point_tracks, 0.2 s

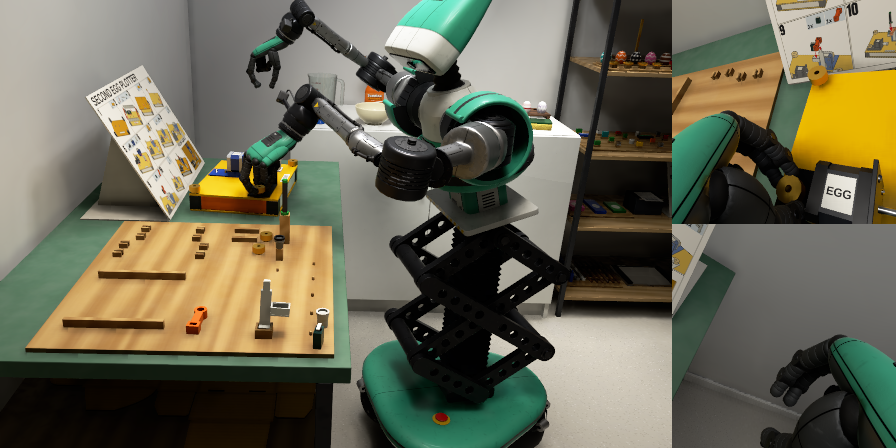R -204 -402 1814, -3 93 38, -98 -10 16, 26, tips 15 26 124, 24 68 125, 7 67 125, -10 40 66, -22 39 59. L -169 -83 1408, -13 85 51, 85 -18 50, 17, tips 14 -30 124, 23 -62 124, 6 -61 124, -10 -40 61, -21 -40 55. Base. Camera 1378, 3 -92 -38
0: (263.2, 38.7, 1.769)
1: (271.5, 82.8, 1.811)
2: (255.8, 81.7, 1.818)
3: (0.015, 0.026, 0.124)
4: (0.024, 0.068, 0.125)
5: (0.007, 0.067, 0.125)
6: (-0.010, 0.040, 0.066)
7: (-0.022, 0.039, 0.059)
10: (262.1, 135.6, 1.346)
11: (266.0, 184.4, 1.417)
12: (251.0, 186.8, 1.398)
13: (0.014, -0.030, 0.124)
14: (0.023, -0.062, 0.124)
15: (0.006, -0.061, 0.124)
16: (-0.010, -0.040, 0.061)
17: (-0.021, -0.040, 0.055)
base: (0.000, 0.000, 0.000)

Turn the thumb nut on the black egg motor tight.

0: (262.9, 38.8, 1.768)
1: (271.2, 82.9, 1.810)
2: (255.5, 81.8, 1.817)
10: (255.5, 136.3, 1.342)
11: (262.2, 186.1, 1.407)
12: (252.2, 186.0, 1.406)
13: (0.016, -0.046, 0.119)
14: (0.023, -0.058, 0.123)
15: (0.006, -0.057, 0.122)
16: (-0.010, -0.041, 0.058)
17: (-0.021, -0.040, 0.053)
